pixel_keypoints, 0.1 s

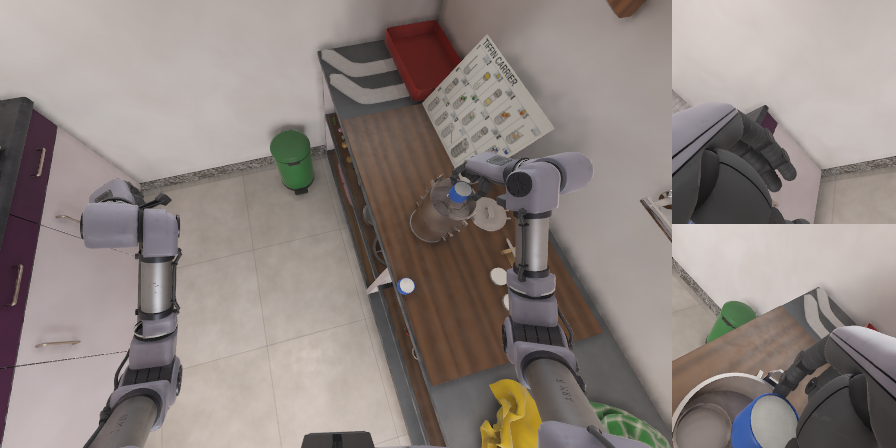R 336 -96 672, 0 36 93, -49 -81 32, 29, tips 15 15 124, 23 74 126, 5 45 65, -12 42 58, -28 39 52. L -470 -47 620, -18 18 97, 68 74 -1, 32, tips 16 -23 125, 23 -71 125, 5 -70 125, -13 -71 122, -33 -72 109. Base. Camera 856, 0 -36 -93

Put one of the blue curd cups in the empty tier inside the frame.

R659397510637445512629431505t501508499i500493499m500500500r500499501l500499501 L274446500315483500299456500t500500500i500499500m500500500r500501500l500500500 B500500500
